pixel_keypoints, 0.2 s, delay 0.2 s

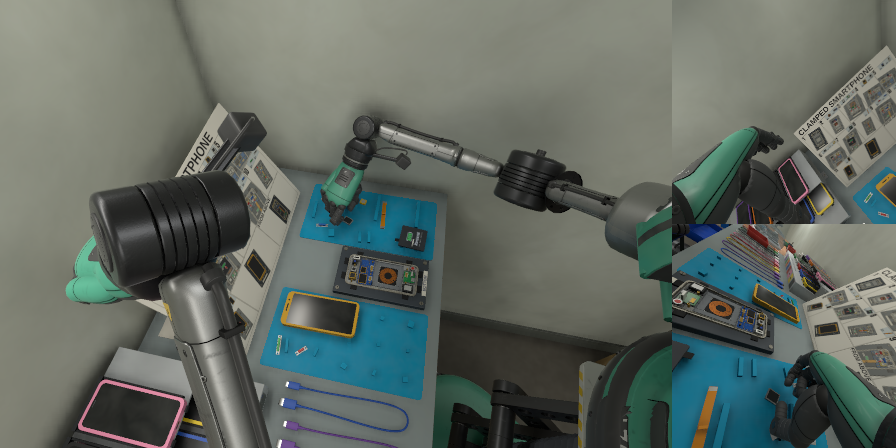R 23 -20 905, 1 56 83, -59 68 -44, 12, tips 17 28 106, 17 66 108, 6 43 74, -10 40 66, -21 39 60. L -178 65 394, 1 55 83, 94 29 -20, 96, tips 15 12 123, 21 -106 124, 4 -106 125, -13 -107 122, -28 -104 102. Base. Camera 1617, -1 -55 -84

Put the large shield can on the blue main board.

R511449520513490516507500520t500501500i500499500m500500500r500500499l500500499 L273497500 B500500500
